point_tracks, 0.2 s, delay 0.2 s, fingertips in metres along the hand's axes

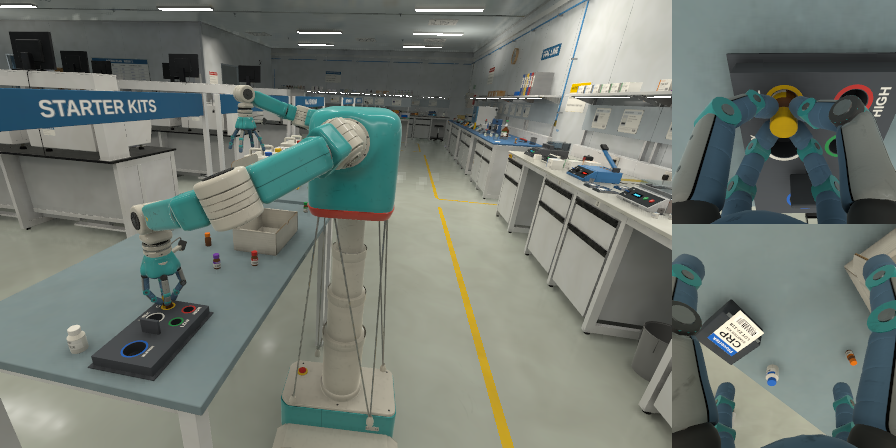R -381 -328 1418, -4 93 36, -9 36 -93, 126, tips 0 -73 123, 72 0 123, 0 72 123, -72 0 123. L -422 184 823, -3 93 36, 83 -17 54, 14, tips 0 15 123, 15 0 123, 0 -13 123, -13 0 123. Base. Camera 538, 4 -93 -36
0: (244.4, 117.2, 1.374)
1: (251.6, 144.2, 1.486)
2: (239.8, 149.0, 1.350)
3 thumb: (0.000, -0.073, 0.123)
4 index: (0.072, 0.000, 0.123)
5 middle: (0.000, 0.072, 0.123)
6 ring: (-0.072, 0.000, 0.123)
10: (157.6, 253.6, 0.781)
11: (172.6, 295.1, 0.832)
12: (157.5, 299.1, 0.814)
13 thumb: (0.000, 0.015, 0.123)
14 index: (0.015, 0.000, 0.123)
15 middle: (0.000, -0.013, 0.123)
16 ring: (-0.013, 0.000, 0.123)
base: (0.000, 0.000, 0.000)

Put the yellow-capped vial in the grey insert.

0: (244.3, 117.2, 1.374)
1: (251.5, 144.2, 1.486)
2: (239.7, 149.0, 1.350)
10: (158.1, 255.5, 0.782)
11: (169.9, 297.6, 0.830)
12: (161.1, 300.0, 0.819)
13 thumb: (0.000, 0.007, 0.119)
14 index: (0.004, 0.002, 0.118)
15 middle: (-0.001, -0.001, 0.117)
16 ring: (-0.001, 0.002, 0.117)
